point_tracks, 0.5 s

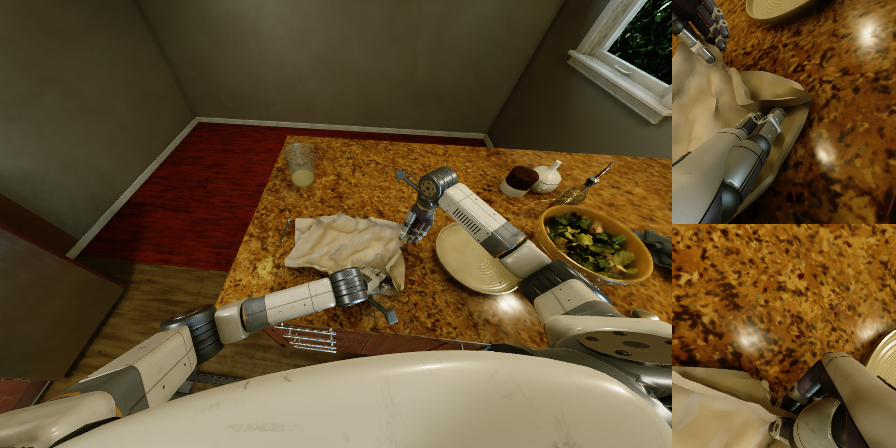R 218 38 737, -43 83 36, 52 -10 85, 0, tips 14 40 125, 20 50 125, 4 48 125, -12 47 121, -28 49 109. L 80 224 669, -11 70 70, -61 51 -61, 29, tips 56 -104 74, 27 -143 96, 4 -153 102, -17 -144 99, -40 -123 85. Base. Head -9 53. Camera 1598, 0 -60 -80
0: (422.2, 203.2, 0.693)
1: (400.5, 235.0, 0.728)
2: (402.1, 234.1, 0.745)
3: (0.014, 0.040, 0.125)
4: (0.020, 0.050, 0.125)
5: (0.004, 0.048, 0.125)
6: (-0.012, 0.047, 0.121)
7: (-0.028, 0.049, 0.109)
10: (370.6, 276.4, 0.584)
11: (357.2, 304.0, 0.654)
12: (366.0, 292.1, 0.684)
13: (0.056, -0.104, 0.074)
14: (0.027, -0.143, 0.096)
15: (0.004, -0.153, 0.102)
16: (-0.017, -0.144, 0.099)
17: (-0.040, -0.123, 0.085)
base: (0.000, 0.000, 0.000)
head: (-0.159, 0.926)

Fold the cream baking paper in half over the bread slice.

0: (421.8, 203.1, 0.689)
1: (398.7, 235.8, 0.710)
2: (402.9, 233.5, 0.754)
3: (0.015, 0.020, 0.124)
4: (0.021, 0.071, 0.125)
5: (0.004, 0.069, 0.126)
6: (-0.013, 0.071, 0.121)
7: (-0.028, 0.073, 0.109)
10: (370.4, 276.3, 0.587)
11: (356.8, 304.1, 0.655)
12: (365.4, 292.6, 0.685)
14: (0.027, -0.144, 0.097)
15: (0.004, -0.151, 0.104)
16: (-0.018, -0.147, 0.094)
17: (-0.039, -0.123, 0.085)
head: (-0.161, 0.926)
